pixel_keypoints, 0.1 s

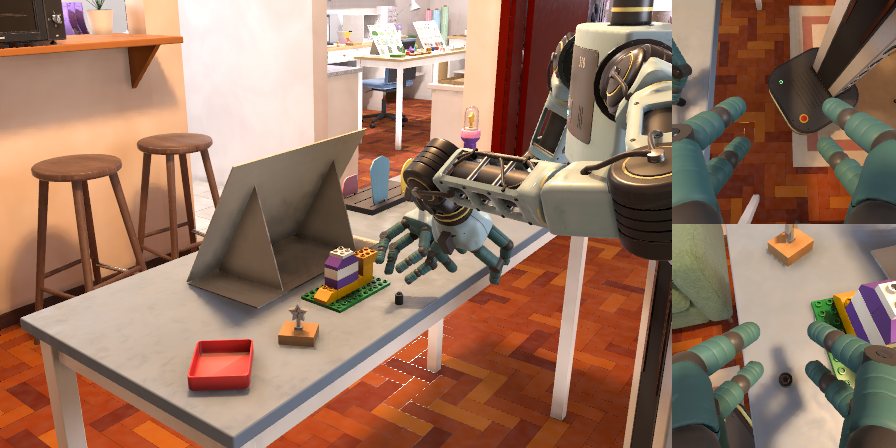R 109 79 1218, -59 78 -23, -63 -25 74, 35, tips 19 -26 131, 19 26 131, -19 26 131, -19 -26 131. L 221 60 1045, 40 59 70, 77 20 -61, 58, tips 19 37 131, 19 -37 131, -19 -37 131, -19 37 131. Base. Camera 1353, -1 -94 -33

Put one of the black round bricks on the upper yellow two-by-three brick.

R594498504571582503548566506t500500500i500500501m500499500r500500501 L618487500663565498616545501t500500500i500500500m500500500r500500500 B500500500
